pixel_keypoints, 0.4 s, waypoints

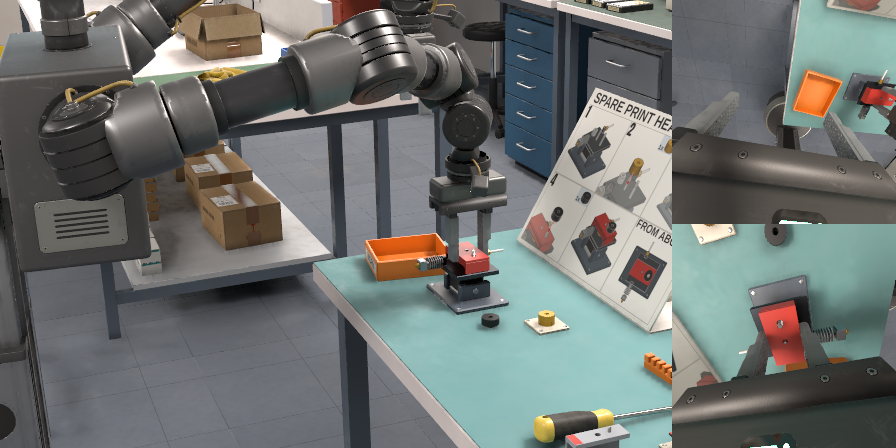R 207 42 1751, 4 94 33, -95 14 -29, 39. L 137 -215 1947, 5 94 33, 21 32 -92, 110. Camera 712, -5 -94 -33

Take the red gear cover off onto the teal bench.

R630405495636514492624517498 L576212500
